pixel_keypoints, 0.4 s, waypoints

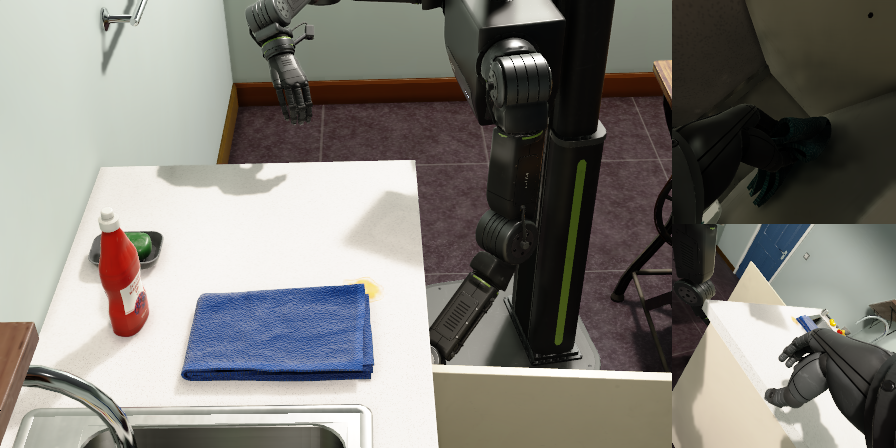R -68 -214 1917, 11 89 44, 33 38 -86, 41, tips 13 13 105, 18 66 105, 3 66 105, -11 66 102, -23 67 92. L -5 273 2009, -69 43 59, 67 68 29, 6, tips 13 -30 105, 20 -48 107, 4 -49 106, -11 -41 102, -23 -41 92. Camera 1990, -4 -79 -61

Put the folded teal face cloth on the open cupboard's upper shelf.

R456246500460327501469342499t500500500i500500500m500500500r500500500l500500500 L541668501503704501496695502t502479492i497514494m500507497r500502499l499501501
